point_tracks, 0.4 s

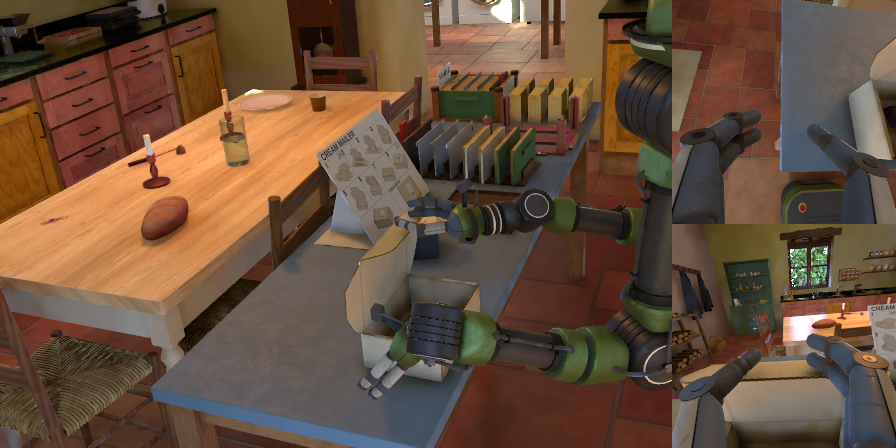R 148 -16 1536, -90 -9 42, 42 -43 80, 49, tips 0 -34 145, 12 33 146, -12 32 146. L 72 251 1281, -45 60 67, 48 -47 74, 50, tips 0 34 145, 12 -33 147, -12 -33 147. Base. Camera 915, -11 -91 -41
0: (467.0, 220.4, 1.485)
1: (402.7, 222.3, 1.508)
2: (414.6, 207.7, 1.563)
3: (0.000, -0.034, 0.145)
4: (0.012, 0.033, 0.146)
5: (-0.012, 0.032, 0.146)
10: (415.4, 337.4, 1.201)
11: (387.1, 360.4, 1.307)
12: (368.8, 386.1, 1.255)
13: (0.000, 0.034, 0.145)
14: (0.012, -0.033, 0.147)
15: (-0.012, -0.033, 0.147)
base: (0.000, 0.000, 0.000)

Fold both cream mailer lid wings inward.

0: (469.8, 233.1, 1.501)
1: (406.4, 241.1, 1.520)
2: (416.3, 226.0, 1.580)
4: (0.012, 0.033, 0.147)
5: (-0.012, 0.035, 0.147)
10: (415.6, 337.3, 1.201)
11: (387.3, 360.2, 1.307)
12: (368.9, 386.1, 1.254)
15: (-0.012, -0.034, 0.147)
